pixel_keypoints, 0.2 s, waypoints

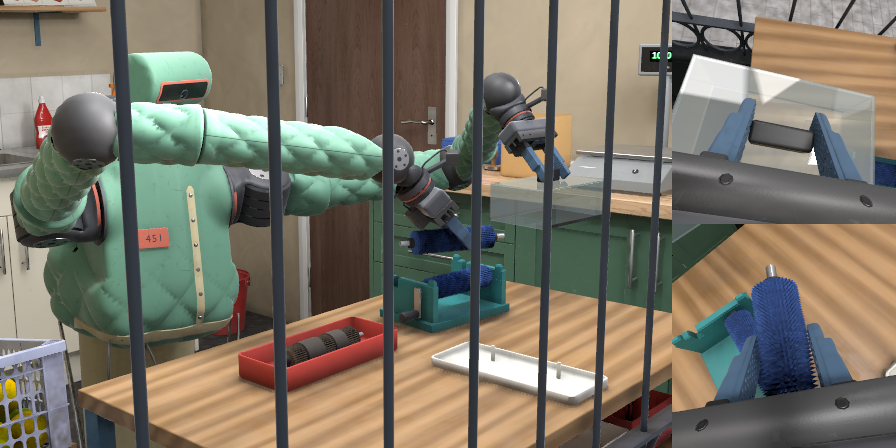R 230 28 1687, 67 67 32, 27 18 -94, 43. L 429 -100 1850, 45 81 -39, -78 14 -62, 52. Base. Camera 522, -1 -98 -20

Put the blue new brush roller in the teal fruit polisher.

R579448519608509522624516530 L683354500705425502724420498 B500500500
